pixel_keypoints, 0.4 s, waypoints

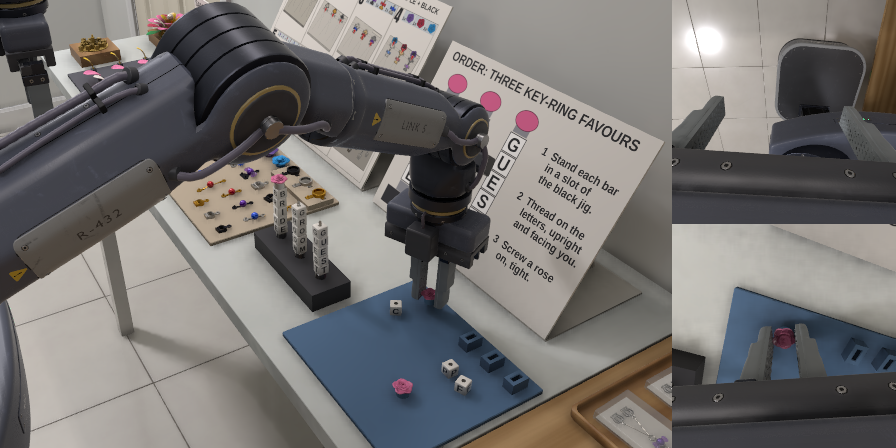R 115 83 921, -1 83 56, 82 33 -47, 20. L -342 -130 880, -1 83 56, 42 51 -75, 110. Base. Camera 615, 0 -83 -56

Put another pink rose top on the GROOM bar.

R580401475565533466582533486 L184180500215367500200301500
